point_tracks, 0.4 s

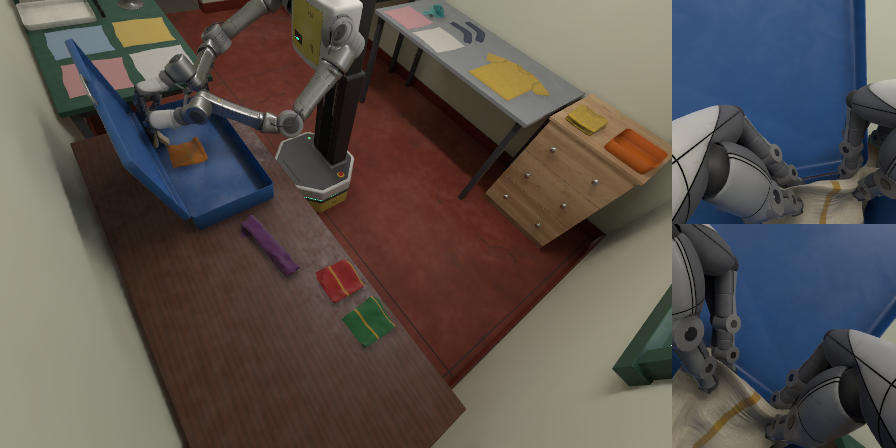R -760 -447 1208, -49 63 61, -67 18 -72, 0, tips 16 38 136, 26 51 135, 8 54 137, -11 47 60. L -714 -389 1179, -66 4 75, 72 -27 64, 0, tips 16 -39 136, 27 -53 136, 10 -55 137, -11 -46 60. Base. Camera 1776, 14 -53 -84
0: (148.7, 84.3, 1.135)
1: (148.0, 111.6, 1.215)
2: (142.4, 111.2, 1.201)
3: (0.016, 0.038, 0.136)
4: (0.026, 0.051, 0.135)
5: (0.008, 0.054, 0.137)
6: (-0.011, 0.047, 0.060)
10: (159.3, 114.0, 1.089)
11: (155.2, 123.3, 1.185)
12: (149.5, 123.6, 1.172)
13: (0.016, -0.039, 0.136)
14: (0.027, -0.053, 0.136)
15: (0.010, -0.055, 0.137)
16: (-0.011, -0.046, 0.060)
base: (0.000, 0.000, 0.000)

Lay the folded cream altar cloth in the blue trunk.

0: (154.5, 87.4, 1.155)
1: (154.3, 114.0, 1.237)
2: (148.8, 113.7, 1.223)
3: (0.019, 0.059, 0.129)
4: (0.024, 0.045, 0.133)
5: (0.006, 0.046, 0.132)
10: (164.1, 116.4, 1.107)
11: (161.4, 125.6, 1.207)
12: (155.8, 126.2, 1.194)
13: (0.019, -0.060, 0.130)
14: (0.023, -0.045, 0.132)
15: (0.006, -0.044, 0.131)
